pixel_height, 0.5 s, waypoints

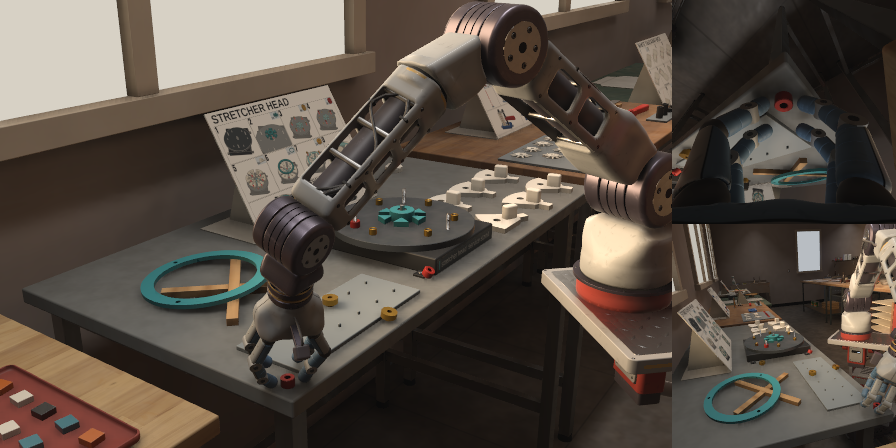R -84 561 958, -10 93 35, -96 0 -29, 29, tips 18 -23 147, 18 23 146, -18 22 146, -18 -22 146. Base. Camera 584, -1 34 94, 100 2 0

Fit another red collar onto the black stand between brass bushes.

R284365023500500500473t500507500i500493500m500492500r500509500 B500500500
